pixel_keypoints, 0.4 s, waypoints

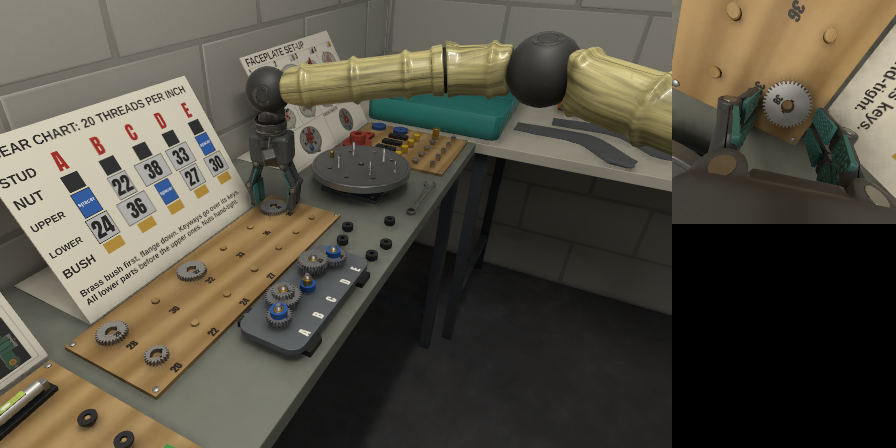R -130 -58 1002, -1 85 53, -97 -14 21, 70. Camera 509, 1 -85 -53

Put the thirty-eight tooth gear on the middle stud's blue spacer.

R436381500450461505428457497
